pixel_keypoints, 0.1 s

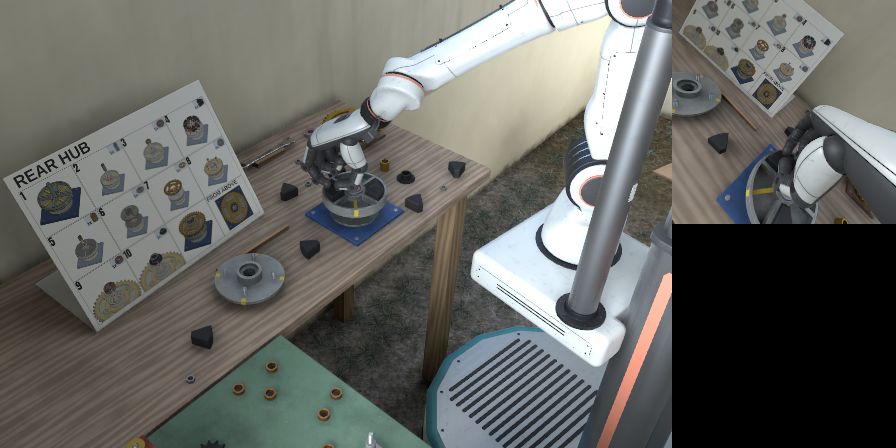R -2 -72 1468, 1 81 59, -89 -25 37, 0, tips 24 56 152, 26 83 155, 8 61 105, -14 57 94, -30 55 85. Base. Camera 957, -1 -77 -64

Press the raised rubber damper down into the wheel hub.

R499387506505461507497458507t501498503i500498502m500500501r500500500l500500500 B500500500
